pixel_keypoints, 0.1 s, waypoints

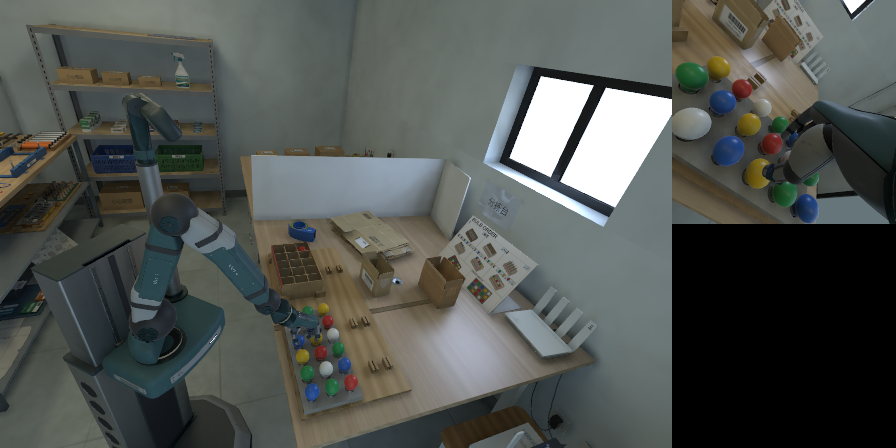R -96 385 1073, -1 88 47, 96 -12 25, 31, tips 16 15 124, 15 79 125, 6 44 74. Base. Camera 1761, 10 -86 -51

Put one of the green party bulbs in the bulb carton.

R470644475462687475481683475t499500500i500500500m500500500 B500500500
